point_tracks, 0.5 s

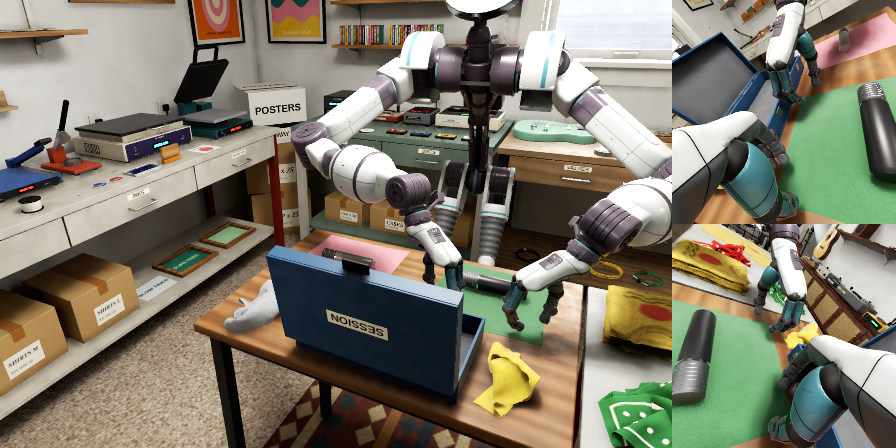R 248 160 1090, 2 91 42, 46 36 -81, 44, tips 21 26 153, 30 90 155, 6 90 155. L 426 204 995, 3 91 42, 99 -7 10, 44, tips 21 -26 153, 30 -90 155, 6 -90 154. Base. Camera 1456, -2 -91 -42
0: (442.6, 245.3, 1.040)
1: (430.2, 283.5, 1.116)
2: (447.6, 296.4, 1.064)
3: (0.021, 0.026, 0.153)
4: (0.030, 0.090, 0.155)
5: (0.006, 0.090, 0.155)
10: (538.6, 268.8, 0.945)
11: (543.6, 314.9, 0.998)
12: (515.9, 317.6, 0.992)
13: (0.021, -0.026, 0.153)
14: (0.030, -0.090, 0.155)
15: (0.006, -0.090, 0.154)
base: (0.000, 0.000, 0.000)

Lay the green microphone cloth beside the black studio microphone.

0: (441.6, 248.7, 1.025)
1: (426.0, 288.9, 1.094)
2: (450.2, 298.5, 1.055)
3: (0.022, 0.025, 0.154)
5: (0.006, 0.089, 0.154)
10: (537.0, 270.5, 0.939)
11: (543.9, 320.0, 0.982)
12: (512.7, 316.2, 0.997)
